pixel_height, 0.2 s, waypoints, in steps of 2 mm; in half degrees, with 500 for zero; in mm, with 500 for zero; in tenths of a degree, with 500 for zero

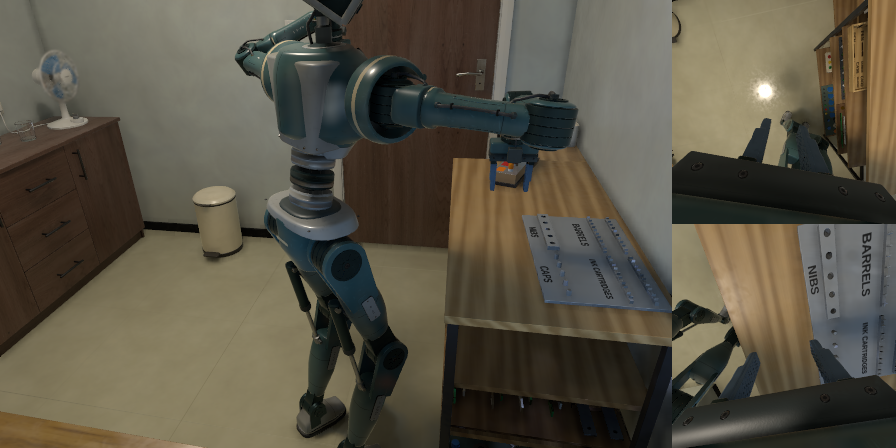R 418 504 1161, 1 100 1, 98 0 -21, 70. L -13 309 1680, 6 100 7, 80 0 -60, 36. Base. Camera 1486, -2 45 89, 100 5 0

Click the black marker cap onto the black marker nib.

R508185491500500501500 L336077588 B500500500
